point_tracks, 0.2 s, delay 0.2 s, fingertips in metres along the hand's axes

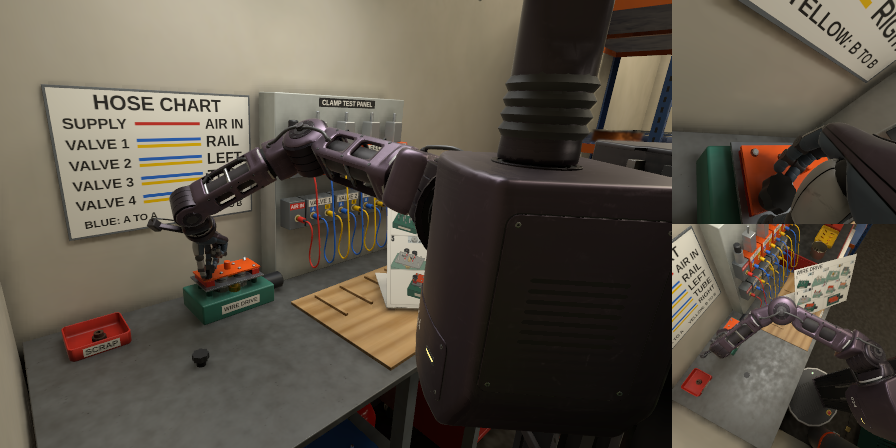R -299 103 879, -5 95 31, 7 -31 95, 37, tips 11 14 104, 20 64 105, 5 63 105, -9 35 48, -18 35 43. Base. Camera 497, 4 -95 -30
0: (203.4, 218.0, 0.842)
1: (201.2, 272.6, 0.852)
2: (210.9, 262.3, 0.906)
3 thumb: (0.011, 0.014, 0.104)
4 index: (0.020, 0.064, 0.105)
5 middle: (0.005, 0.063, 0.105)
6 ring: (-0.009, 0.035, 0.048)
7 little: (-0.018, 0.035, 0.043)
base: (0.000, 0.000, 0.000)

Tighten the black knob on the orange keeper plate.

0: (204.5, 216.8, 0.845)
1: (213.4, 270.3, 0.861)
2: (200.3, 262.8, 0.897)
3 thumb: (0.012, 0.015, 0.104)
5 middle: (0.005, 0.064, 0.105)
6 ring: (-0.009, 0.035, 0.053)
7 little: (-0.017, 0.033, 0.049)
